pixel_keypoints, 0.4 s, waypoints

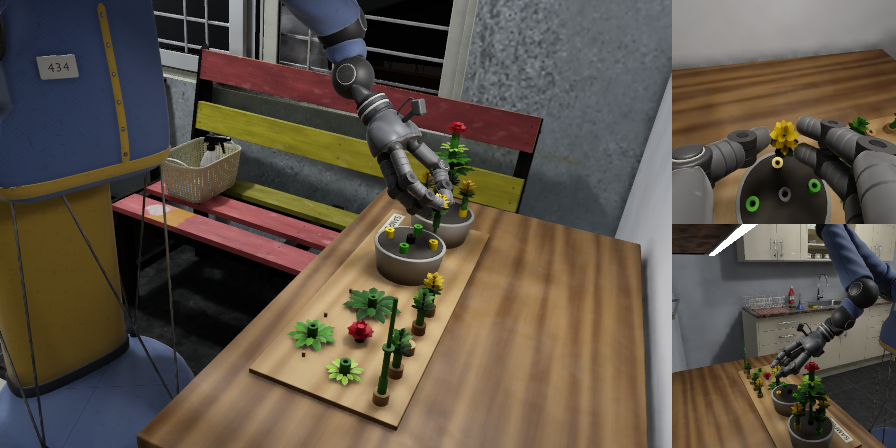R 171 -41 989, 54 83 -16, -66 29 -69, 24, tips 0 -24 176, 15 22 178, -15 22 178. Base. Camera 571, 8 -88 -46

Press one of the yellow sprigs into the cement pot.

R559380506603461503595467514t500506499i500495499m500495499 B500500500
